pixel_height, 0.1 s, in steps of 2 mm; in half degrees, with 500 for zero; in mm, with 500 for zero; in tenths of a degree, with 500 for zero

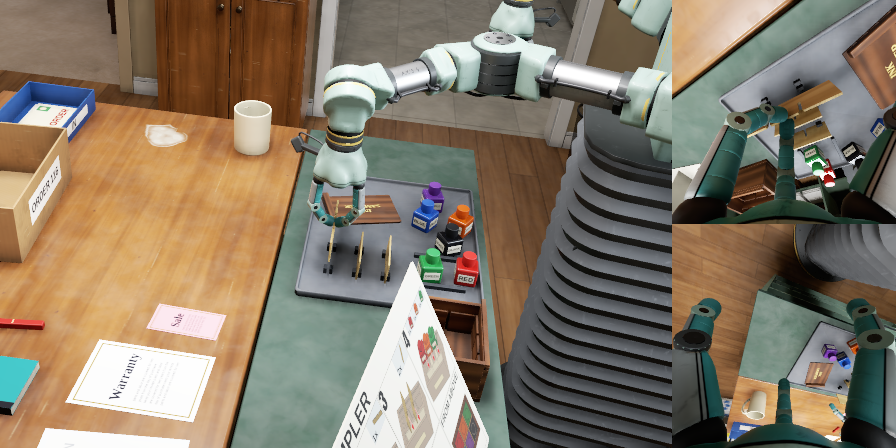R 402 615 1498, 0 100 0, -25 0 -97, 142, tips 0 -82 147, 71 41 147, -71 41 147. L 70 747 1106, 0 100 0, 9 0 100, 68, tips 0 112 126, 7 0 143, -7 0 143. Base. Camera 1635, 5 56 82, 100 -10 0

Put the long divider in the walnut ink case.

R500073510 L350205470500501500498t500500501i488501494m512501494 B500500500
